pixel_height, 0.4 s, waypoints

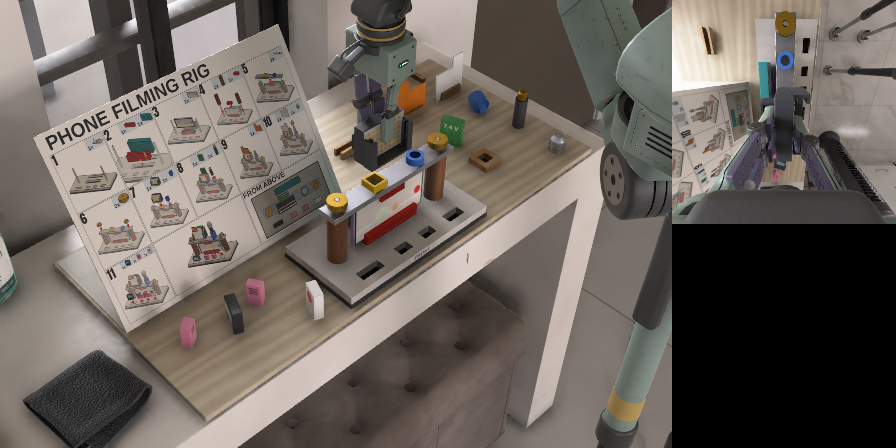R 58 801 1077, 1 100 0, 68 0 -74, 19. Base. Camera 1039, 0 68 74, 100 0 0

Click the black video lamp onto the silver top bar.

R374137219500500501491 B500500500
